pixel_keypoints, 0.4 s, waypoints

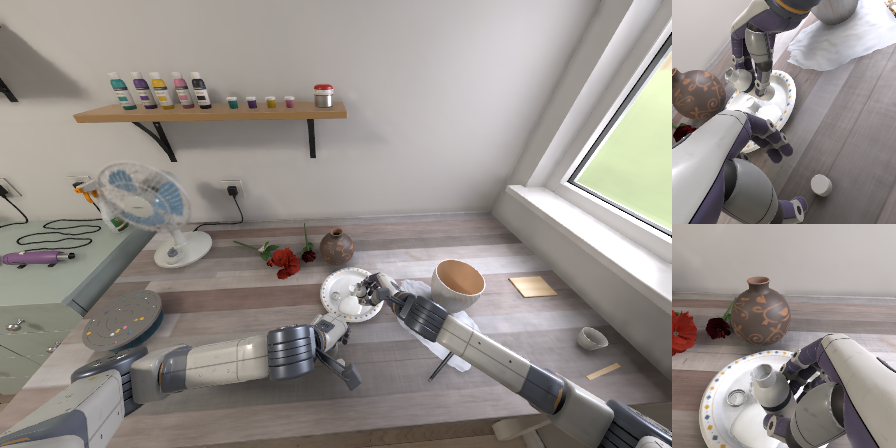R 80 207 662, -59 48 65, 17 -72 67, 27, tips 15 25 124, 21 67 126, 3 67 125, -12 60 121, -28 62 109. L 1 307 546, 6 80 60, -47 55 -69, 44, tips 15 -18 124, 23 -76 125, 7 -77 125, -10 -40 66, -21 -39 60. Base. Head 4 38. Camera 660, 0 -79 -62

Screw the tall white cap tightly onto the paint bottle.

R560598499523616497526602484t502523493i499485495m500493497r500498499l500500500 L504655489497709498508676490t500500500i500500500m500500500r500500500l500500500 B500500500
